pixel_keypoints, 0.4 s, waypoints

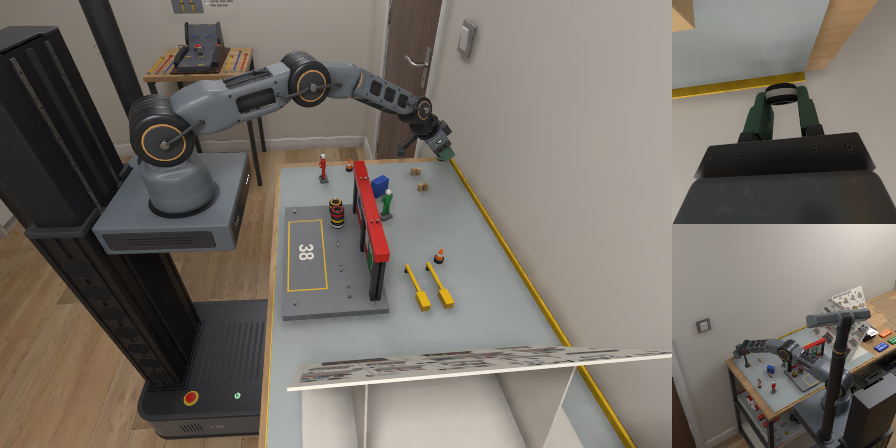R 332 -219 1059, 63 48 61, -20 -66 72, 31. Base. Camera 609, 1 -74 -67

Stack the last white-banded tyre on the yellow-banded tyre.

R569327422592375429590369410 B500500500
